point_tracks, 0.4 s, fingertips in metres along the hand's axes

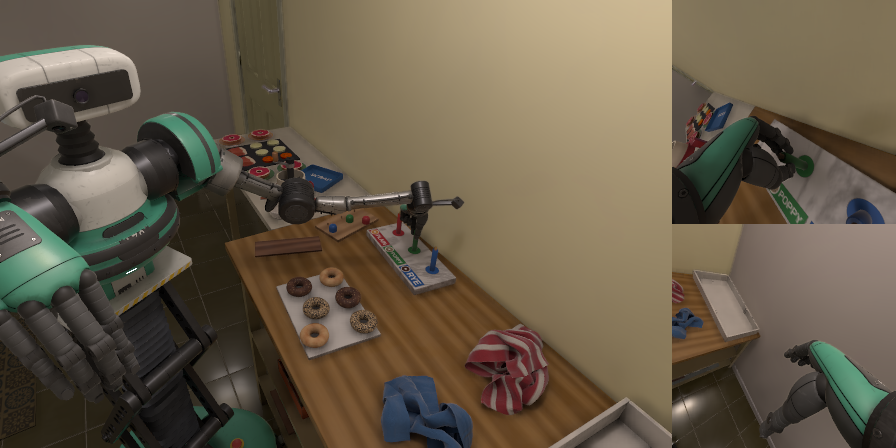R -233 106 390, 0 84 55, 85 29 -44, 96, tips 15 -12 123, 21 106 124, 4 106 125, -13 107 122, -28 104 102. L 249 29 1317, -1 82 57, -10 56 -82, 11, tips 15 -34 124, 24 -60 126, 6 -59 126, -10 -41 66, -21 -40 59. Base. Camera 841, 0 -83 -55
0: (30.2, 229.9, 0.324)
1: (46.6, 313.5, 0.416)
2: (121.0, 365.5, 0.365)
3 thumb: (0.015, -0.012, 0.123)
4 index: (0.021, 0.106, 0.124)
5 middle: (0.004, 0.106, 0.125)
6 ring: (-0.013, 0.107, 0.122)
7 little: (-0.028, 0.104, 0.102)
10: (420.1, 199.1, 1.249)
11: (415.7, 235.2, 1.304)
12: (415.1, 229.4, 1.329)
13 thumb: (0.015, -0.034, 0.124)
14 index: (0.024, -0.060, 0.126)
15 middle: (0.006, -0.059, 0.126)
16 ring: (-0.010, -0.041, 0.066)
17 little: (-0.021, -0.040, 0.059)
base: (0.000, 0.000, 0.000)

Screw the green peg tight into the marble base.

0: (29.7, 230.3, 0.324)
1: (46.2, 313.9, 0.416)
2: (120.7, 366.0, 0.365)
10: (420.1, 199.2, 1.248)
11: (413.6, 233.6, 1.311)
12: (417.4, 230.9, 1.322)
13 thumb: (0.016, -0.053, 0.118)
14 index: (0.022, -0.047, 0.122)
15 middle: (0.005, -0.049, 0.121)
16 ring: (-0.010, -0.041, 0.061)
17 little: (-0.020, -0.040, 0.056)
